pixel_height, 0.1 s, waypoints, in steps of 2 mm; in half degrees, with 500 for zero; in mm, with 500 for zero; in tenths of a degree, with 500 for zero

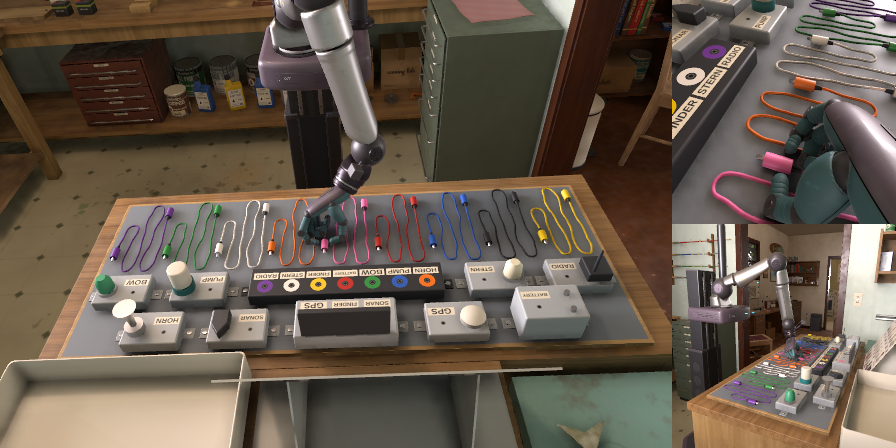R -76 796 783, 4 85 -53, -100 5 1, 12, tips 17 28 107, 18 66 107, 6 43 75, -10 40 66, -22 39 60. Base. Camera 1708, -4 68 73, 100 6 0

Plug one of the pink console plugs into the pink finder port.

R324247455500500500499t500502500i500498501m500500500r500500501l500500499 B499500500
